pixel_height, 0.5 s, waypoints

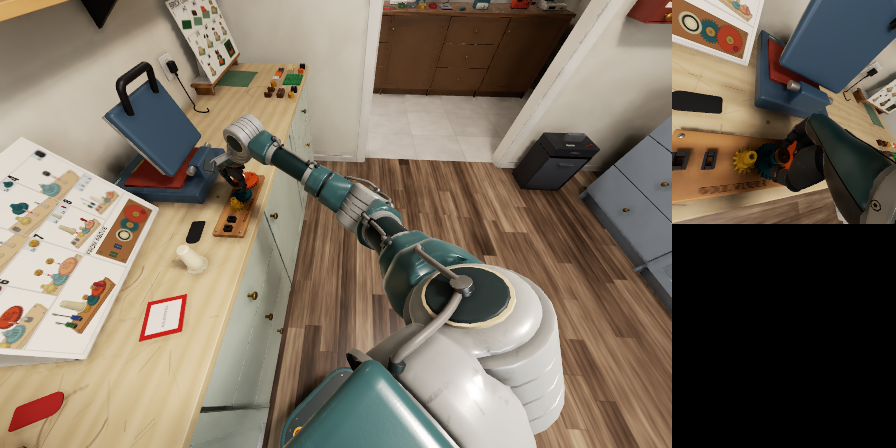R -300 506 527, 2 100 0, -85 2 52, 17, tips 15 24 125, 15 70 126, 7 44 71, -10 41 65, -22 40 58. Base. Camera 573, 0 80 60, 100 0 0

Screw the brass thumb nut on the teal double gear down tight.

R236184068499414502490t500507500i500494500m500500502r500499501l501500501
